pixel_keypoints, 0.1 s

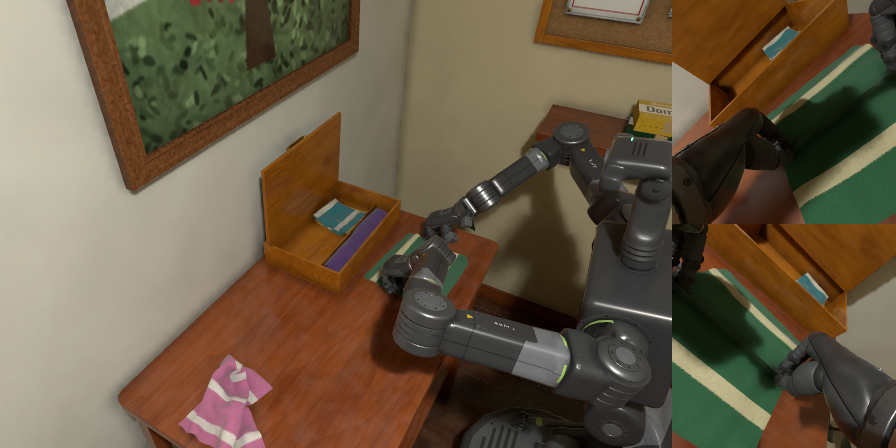R 298 63 1477, -1 80 59, -91 -26 33, 0, tips 14 38 125, 19 51 126, 5 52 125, -13 47 122, -27 49 109. L 176 168 1343, 4 76 65, 73 42 -54, 0, tips 15 -39 126, 21 -52 126, 4 -52 126, -13 -47 121, -28 -49 110. Camera 982, 0 -78 -62

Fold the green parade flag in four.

R603474493601524493594522493t503524491i500487495m500494497r500500500l500501500 L565535492567587491559579494t502475490i498515494m500508497r500499500l500500500
